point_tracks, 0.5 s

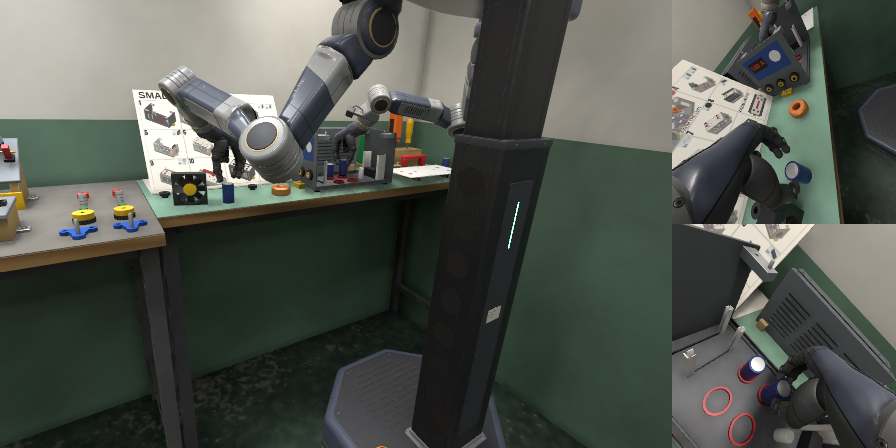R 27 -212 1246, -5 94 34, -74 -26 62, 21, tips 16 29 124, 24 66 125, 7 65 125, -10 43 56, -22 41 51. L -276 -125 941, -5 94 33, -45 28 -85, 42, tips 15 -19 125, 23 -75 125, 7 -76 125, -10 -40 66, -22 -39 60. Base. Camera 1104, 5 -94 -34
0: (345.1, 124.3, 1.206)
1: (347.8, 161.7, 1.234)
2: (338.5, 159.8, 1.259)
3: (0.016, 0.029, 0.124)
4: (0.024, 0.066, 0.125)
5: (0.007, 0.065, 0.125)
6: (-0.010, 0.043, 0.056)
7: (-0.022, 0.041, 0.051)
10: (225.0, 126.0, 0.901)
11: (218.6, 176.2, 0.915)
12: (235.5, 172.2, 0.967)
13: (0.015, -0.019, 0.125)
14: (0.023, -0.075, 0.125)
15: (0.007, -0.076, 0.125)
16: (-0.010, -0.040, 0.066)
17: (-0.022, -0.039, 0.060)
base: (0.000, 0.000, 0.000)

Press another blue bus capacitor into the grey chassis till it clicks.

0: (345.7, 124.9, 1.208)
1: (345.7, 161.8, 1.241)
2: (339.8, 160.5, 1.257)
3: (0.020, 0.060, 0.111)
4: (0.022, 0.050, 0.120)
5: (0.005, 0.051, 0.118)
6: (-0.011, 0.042, 0.056)
7: (-0.021, 0.041, 0.052)
13: (0.015, -0.019, 0.124)
14: (0.023, -0.076, 0.125)
15: (0.006, -0.076, 0.125)
17: (-0.021, -0.039, 0.060)
